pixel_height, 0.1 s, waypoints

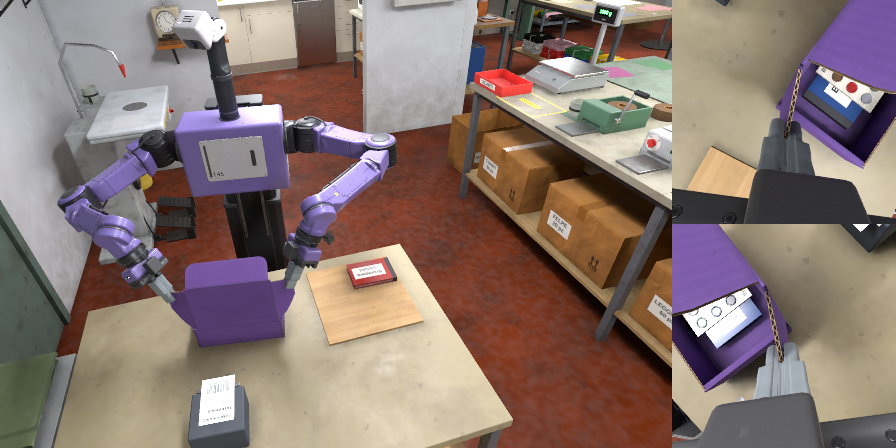R -461 780 773, 47 86 -18, -36 0 -93, 2. L -156 779 809, -41 86 -29, -56 1 83, 2. Base. Camera 962, -3 59 81, 100 4 0

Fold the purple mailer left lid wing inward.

R178289182500561500498 L281278183501440500498 B500500500
